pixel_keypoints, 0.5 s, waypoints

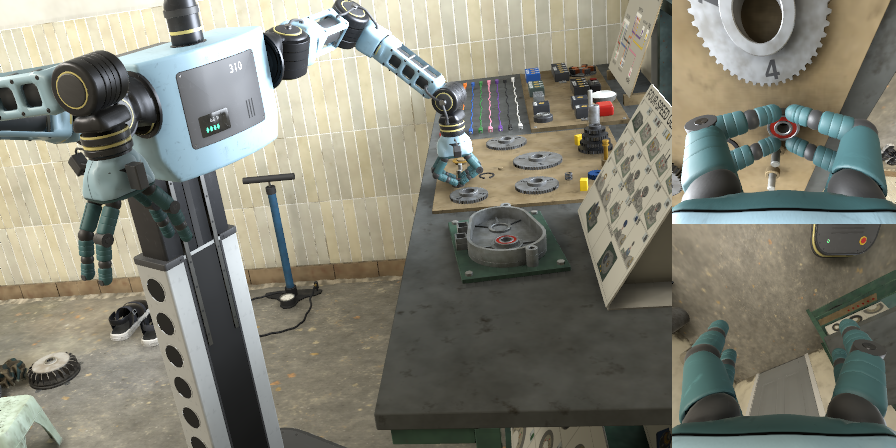R -256 34 991, 16 91 38, 61 -39 69, 112, tips 19 -66 131, 19 66 131, -19 66 131, -19 -66 131. L 301 -95 1887, 16 91 37, -99 13 10, 2, tips 19 9 110, 19 -10 110, -19 -11 110, -19 10 110. Base. Camera 677, -16 -91 -37

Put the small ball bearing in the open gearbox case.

R279407500 L617358484619429485625428485t500494495i500508494m500508494r500492494 B500500500
